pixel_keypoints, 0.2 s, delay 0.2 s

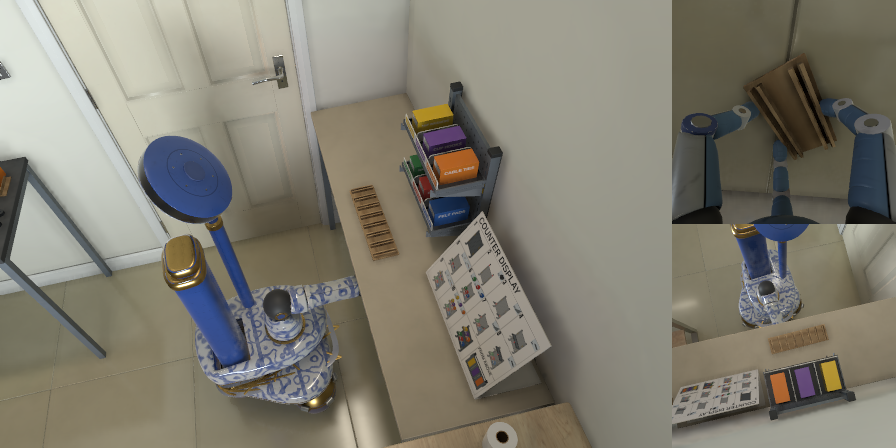R 296 397 2454, 8 61 79, 16 -79 59, 65, tips 0 -39 146, 42 27 147, -30 11 144. Base. Camera 2217, -8 -61 -79

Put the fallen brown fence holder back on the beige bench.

R561599492560627494561608491t500506499i487490498m502505501 B500500500
